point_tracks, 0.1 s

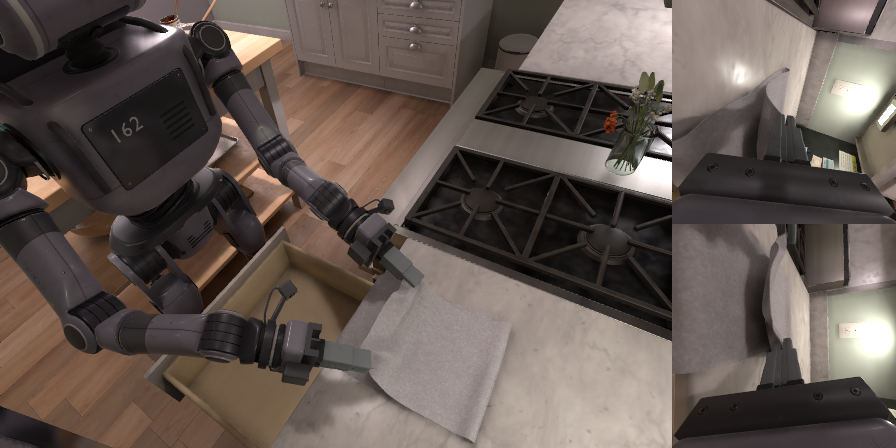R 39 207 563, 97 21 11, 22 -62 -76, 2. L 133 94 642, 71 66 -26, 12 -47 -87, 2. Camera 1537, -13 -66 -74
0: (282.7, 345.8, 0.551)
1: (358.8, 362.2, 0.572)
2: (362.7, 357.3, 0.555)
10: (361.6, 231.4, 0.672)
11: (414.0, 275.3, 0.632)
12: (410.1, 279.7, 0.651)

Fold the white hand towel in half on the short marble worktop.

0: (271.8, 341.4, 0.572)
1: (345.5, 357.6, 0.593)
2: (348.8, 353.1, 0.578)
10: (351.0, 231.7, 0.692)
11: (401.1, 274.6, 0.654)
12: (397.8, 278.5, 0.671)
